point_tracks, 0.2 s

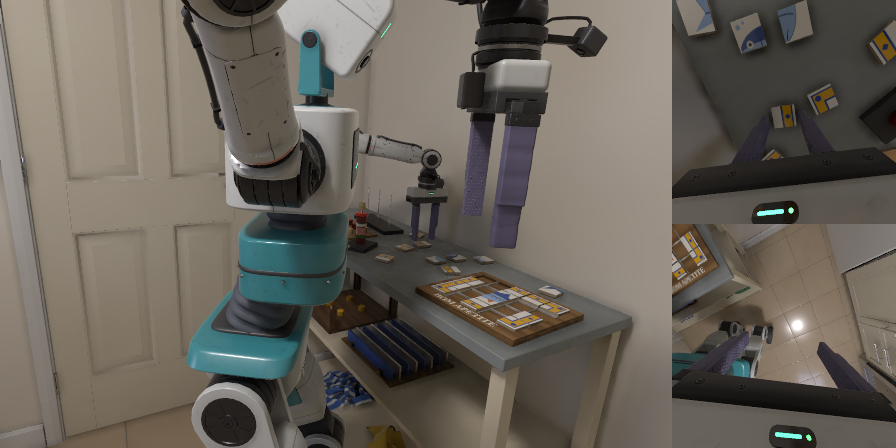R 173 -6 490, -4 96 26, -9 25 -96, 128. L 292 41 1421, -4 96 26, -94 5 -33, 54. Base. Camera 433, 4 -96 -26
0: (499.5, 110.4, 0.459)
1: (470.8, 204.2, 0.561)
2: (503.7, 236.0, 0.419)
10: (425.5, 200.3, 1.390)
11: (412.3, 236.0, 1.409)
12: (431.7, 234.7, 1.433)
base: (0.000, 0.000, 0.000)

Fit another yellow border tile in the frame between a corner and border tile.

10: (425.2, 202.5, 1.392)
11: (412.1, 238.1, 1.411)
12: (431.4, 236.8, 1.436)
